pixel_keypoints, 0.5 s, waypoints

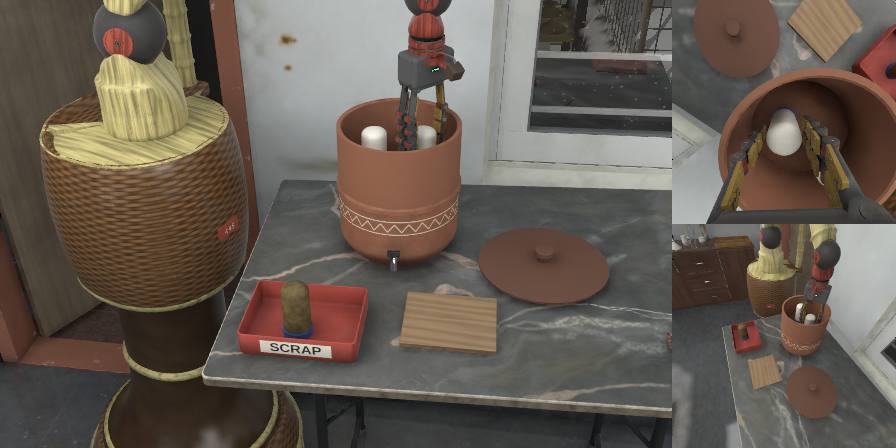R 163 -155 1446, 3 84 55, -83 33 -45, 57. Camera 890, -4 -84 -55

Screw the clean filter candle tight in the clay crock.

R588286500587370496583381504
